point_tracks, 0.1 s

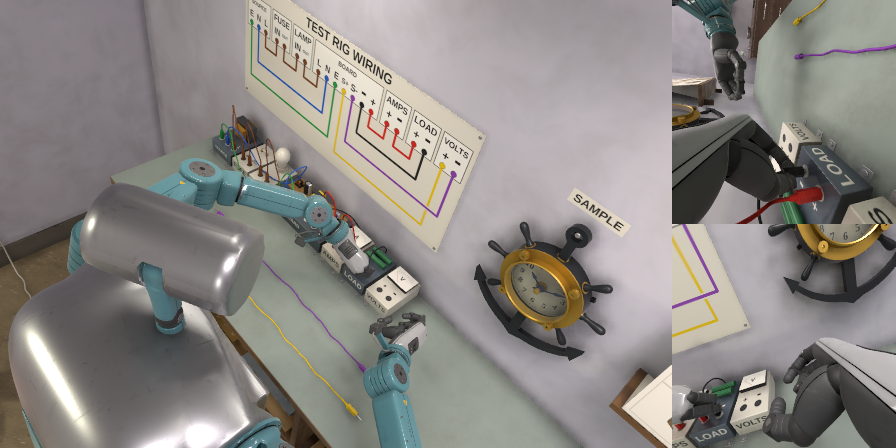R 135 212 1209, -31 -30 90, 95 -13 28, 13, tips 18 27 106, 18 67 108, 7 44 74. L 77 120 1359, 40 37 84, -54 -64 54, 0, tips 10 -36 124, 16 -55 126, 7 -45 62. Base. Camera 1136, 13 -67 -73
0: (417.5, 342.0, 1.100)
1: (387.4, 316.9, 1.204)
2: (400.7, 314.3, 1.214)
3: (0.018, 0.027, 0.106)
4: (0.018, 0.067, 0.108)
5: (0.007, 0.044, 0.074)
10: (347.3, 254.4, 1.258)
11: (362.6, 266.9, 1.364)
12: (367.1, 272.3, 1.354)
13: (0.010, -0.036, 0.124)
14: (0.016, -0.055, 0.126)
15: (0.007, -0.045, 0.062)
base: (0.000, 0.000, 0.000)

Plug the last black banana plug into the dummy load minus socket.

0: (417.8, 341.6, 1.102)
1: (387.6, 316.7, 1.205)
2: (400.9, 314.1, 1.215)
3: (0.018, 0.027, 0.107)
10: (345.2, 256.5, 1.268)
11: (359.9, 268.8, 1.374)
12: (364.3, 274.2, 1.364)
13: (0.018, -0.059, 0.115)
14: (0.021, -0.032, 0.114)
